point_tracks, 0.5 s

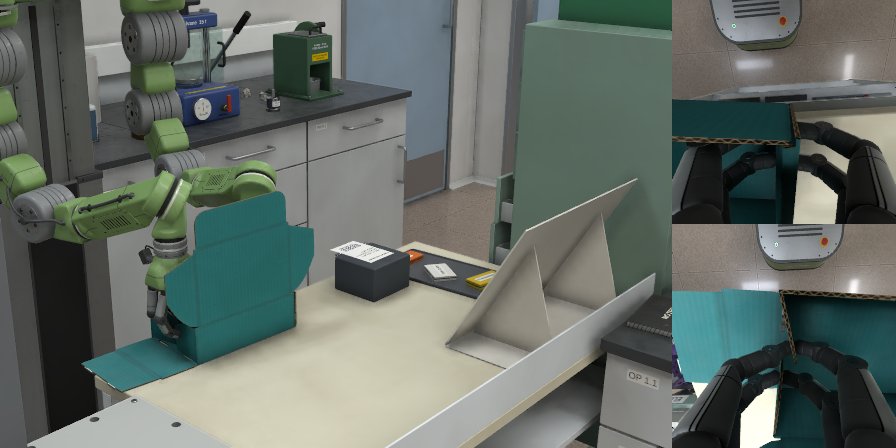R -291 192 1714, 0 94 33, 68 -25 69, 0, tips 19 3 141, 18 18 144, -18 3 140, -18 -11 140. L -157 163 1888, -1 95 32, 73 -22 65, 11, tips 19 13 128, 18 -14 129, -18 -14 129, -18 14 127. Base. Camera 1607, 0 -94 -33
0: (170.9, 267.3, 1.674)
1: (170.6, 330.3, 1.707)
2: (179.3, 326.8, 1.721)
3: (0.019, 0.003, 0.141)
4: (0.018, 0.018, 0.144)
5: (-0.018, 0.003, 0.140)
6: (-0.018, -0.011, 0.140)
10: (255.2, 248.2, 1.849)
11: (262.6, 302.3, 1.898)
12: (250.3, 306.5, 1.877)
13: (0.019, 0.013, 0.128)
14: (0.018, -0.014, 0.129)
15: (-0.018, -0.014, 0.129)
16: (-0.018, 0.014, 0.127)
base: (0.000, 0.000, 0.000)

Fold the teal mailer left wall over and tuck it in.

0: (171.1, 270.6, 1.678)
1: (170.1, 333.5, 1.710)
2: (178.9, 330.0, 1.724)
3: (0.019, 0.004, 0.140)
4: (0.018, 0.017, 0.144)
5: (-0.018, 0.002, 0.140)
6: (-0.018, -0.010, 0.140)
10: (256.1, 247.7, 1.849)
11: (261.4, 302.5, 1.894)
12: (253.6, 305.3, 1.881)
13: (0.019, 0.009, 0.126)
14: (0.018, -0.004, 0.124)
15: (-0.018, -0.004, 0.124)
16: (-0.018, 0.007, 0.124)
